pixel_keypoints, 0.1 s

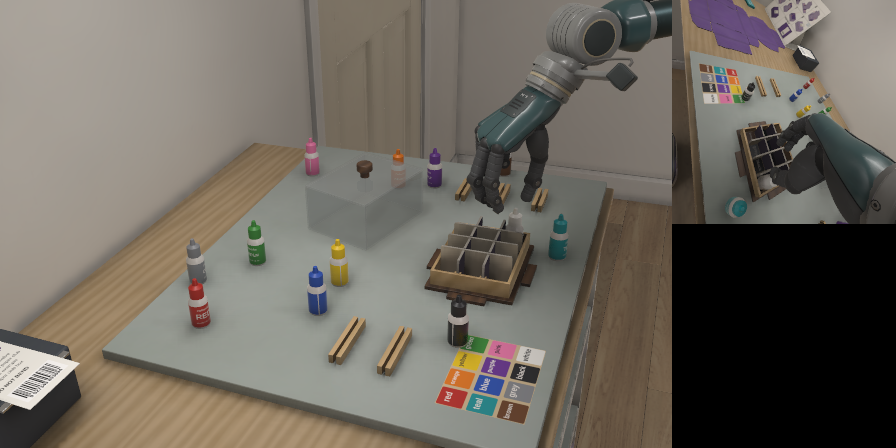R 229 -36 1024, 6 88 46, -93 22 -30, 33, tips 15 23 124, 24 71 126, 6 71 125, -10 42 63, -21 39 59. Base. Camera 596, -5 -87 -48

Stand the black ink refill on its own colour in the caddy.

R665343457678471460644484461t500500500i500500500m500500500r500500501l500500500 B500500500
